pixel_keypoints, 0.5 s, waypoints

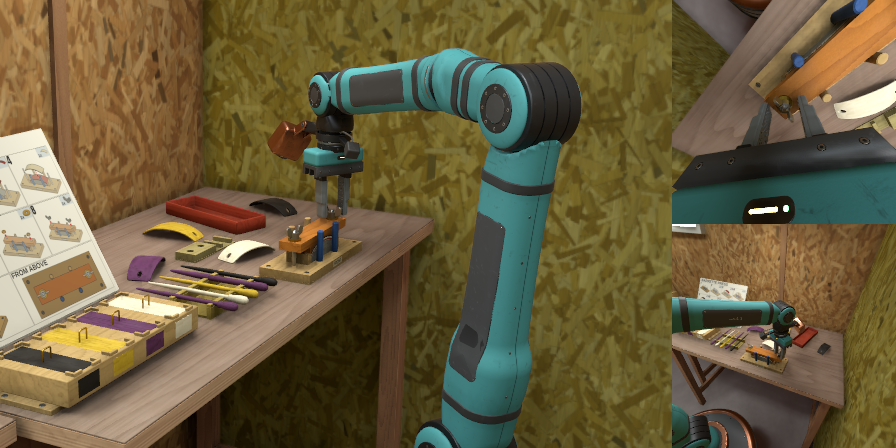R -8 -28 1972, -3 96 26, -80 14 -58, 38. Camera 590, 3 -96 -27

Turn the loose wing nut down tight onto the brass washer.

R497387500499477494491480506
